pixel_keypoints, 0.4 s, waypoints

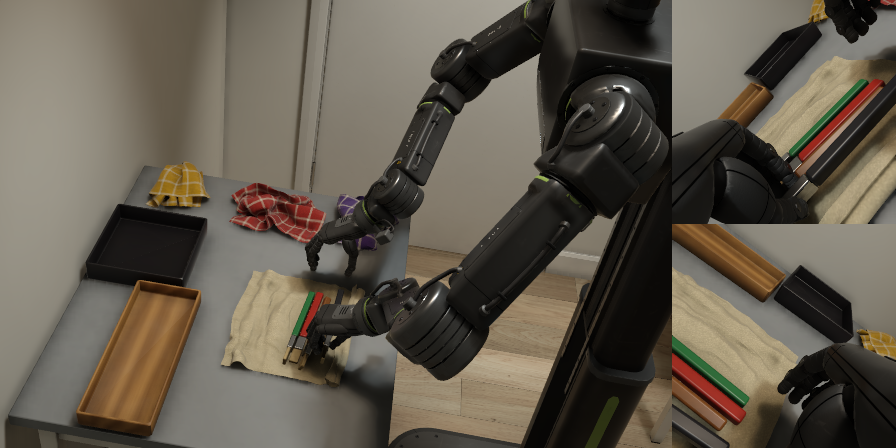R -9 82 1562, -13 84 53, -98 -20 9, 52, tips 13 7 104, 18 72 105, 3 72 105, -11 72 102, -24 74 92. L -15 205 1456, -23 71 67, 90 41 -12, 7, tips 14 -29 105, 18 -50 106, 3 -48 105, -10 -46 102, -23 -45 92. Base. Camera 1111, 11 -77 -63

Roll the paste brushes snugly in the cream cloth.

R503483500512570500477558500t500500500i500500500m500500500r500500500l500499500 L497597496487670496478662496t500483494i500509497m500503499r500502499l500500500 B500500500
